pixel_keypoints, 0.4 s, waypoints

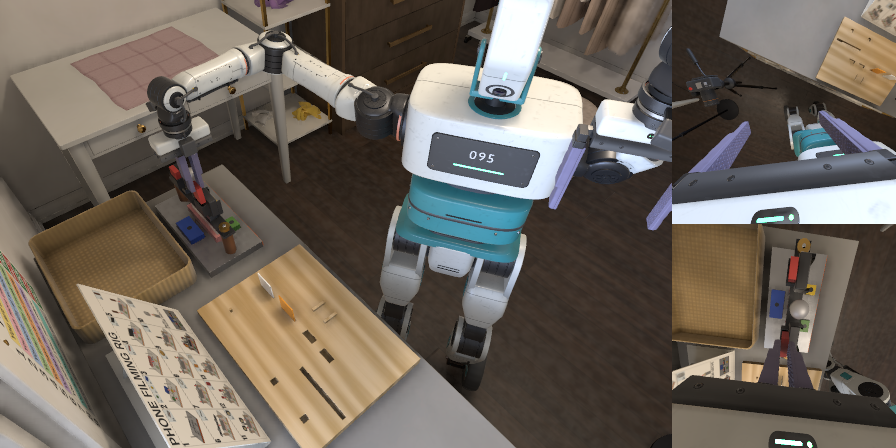R -353 -100 1181, 1 67 75, 78 -47 41, 13. L 403 -23 709, 1 67 75, -95 -23 22, 128. Base. Camera 1052, -1 -67 -75

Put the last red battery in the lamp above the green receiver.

R349388507355447508365440505 L802382500
